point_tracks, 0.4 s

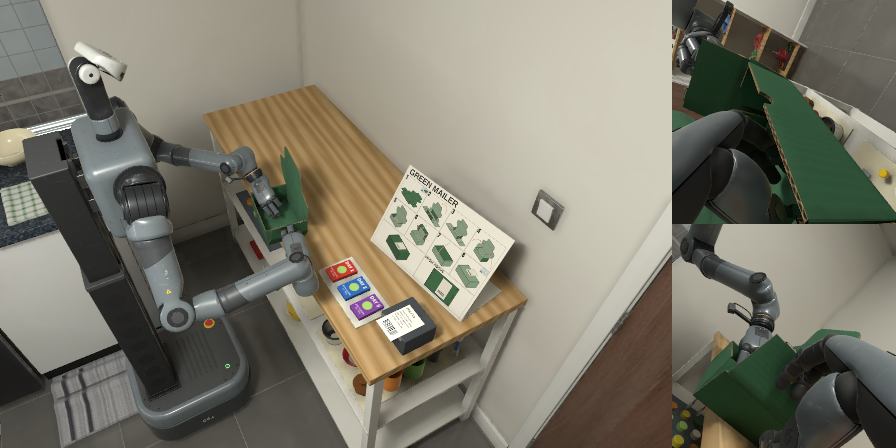R -145 64 1588, -7 -1 100, -26 -97 -3, 42, tips 17 21 124, 27 80 125, 6 79 124, -13 40 63. L -224 -50 1781, 41 54 74, -37 -64 67, 30, tips 16 -23 123, 26 -70 125, 6 -71 124, -13 -40 67. Base. Camera 2113, 0 -70 -71
0: (289.4, 244.9, 1.468)
1: (292.9, 252.0, 1.589)
2: (287.9, 233.6, 1.587)
3: (0.017, 0.021, 0.124)
4: (0.027, 0.080, 0.125)
5: (0.006, 0.079, 0.124)
6: (-0.013, 0.040, 0.063)
10: (256.0, 189.9, 1.693)
11: (271.5, 205.0, 1.798)
12: (275.5, 213.6, 1.764)
13: (0.016, -0.023, 0.123)
14: (0.026, -0.070, 0.125)
15: (0.006, -0.071, 0.124)
16: (-0.013, -0.040, 0.067)
base: (0.000, 0.000, 0.000)

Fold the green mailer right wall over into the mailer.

0: (284.8, 227.9, 1.490)
1: (287.8, 239.7, 1.610)
2: (281.5, 215.8, 1.608)
3: (0.017, 0.006, 0.124)
4: (0.027, 0.087, 0.125)
5: (0.006, 0.089, 0.125)
6: (-0.013, 0.040, 0.067)
10: (256.7, 192.7, 1.701)
11: (271.2, 206.6, 1.810)
12: (275.7, 216.8, 1.772)
14: (0.027, -0.084, 0.127)
15: (0.006, -0.070, 0.124)
